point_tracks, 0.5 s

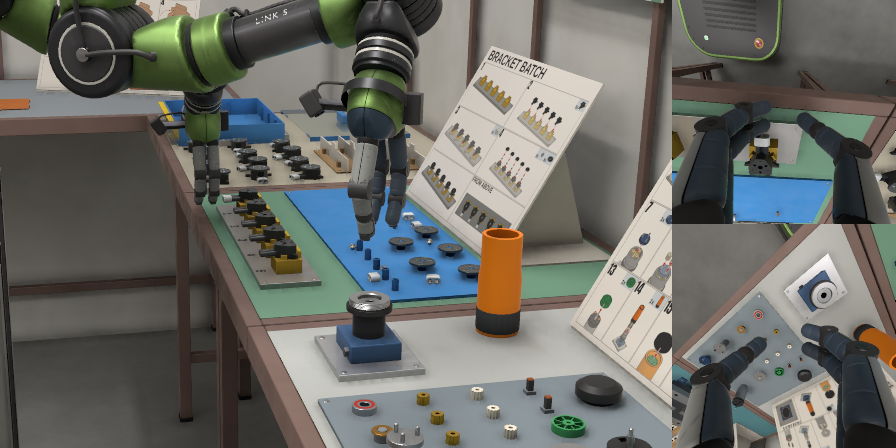R 40 -7 1163, -2 96 28, 33 -26 91, 38, tips 0 -28 145, 12 27 147, -12 27 147. L -218 -54 1847, -1 96 29, -25 -28 93, 28, tips 0 23 146, 12 -22 146, -12 -22 147. Base. Camera 1311, 2 -96 -28
0: (376.9, 101.6, 1.130)
1: (365.4, 223.3, 1.137)
2: (381.8, 209.1, 1.190)
3: (0.000, -0.028, 0.145)
4: (0.012, 0.027, 0.147)
5: (-0.012, 0.027, 0.147)
10: (201.4, 118.4, 1.813)
11: (200.9, 186.4, 1.870)
12: (204.9, 193.8, 1.825)
13: (0.000, 0.023, 0.146)
14: (0.012, -0.022, 0.146)
15: (-0.012, -0.022, 0.147)
base: (0.000, 0.000, 0.000)

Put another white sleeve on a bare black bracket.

0: (376.8, 101.6, 1.130)
1: (365.3, 223.3, 1.137)
2: (381.8, 209.0, 1.190)
3: (0.000, -0.028, 0.146)
10: (201.5, 110.3, 1.809)
11: (200.9, 178.8, 1.865)
12: (204.8, 185.9, 1.821)
15: (-0.012, -0.022, 0.146)
